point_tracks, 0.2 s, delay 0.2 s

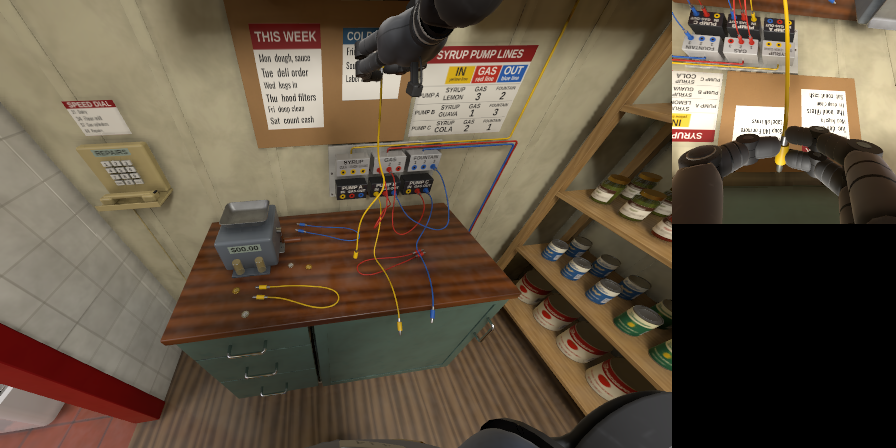R 98 -337 488, -19 -28 94, -98 10 -17, 4, tips 0 -15 159, 15 10 160, -15 12 161. Base. Camera 1603, 0 -76 -65
0: (407.0, 42.3, 0.375)
1: (385.3, 68.5, 0.490)
2: (374.8, 68.3, 0.486)
3: (0.000, -0.015, 0.159)
4: (0.015, 0.010, 0.160)
5: (-0.015, 0.012, 0.161)
base: (0.000, 0.000, 0.000)

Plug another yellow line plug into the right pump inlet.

0: (407.0, 42.4, 0.375)
1: (384.4, 68.5, 0.490)
2: (375.6, 68.3, 0.486)
3: (0.000, -0.001, 0.151)
4: (0.015, 0.001, 0.154)
5: (-0.015, 0.000, 0.154)
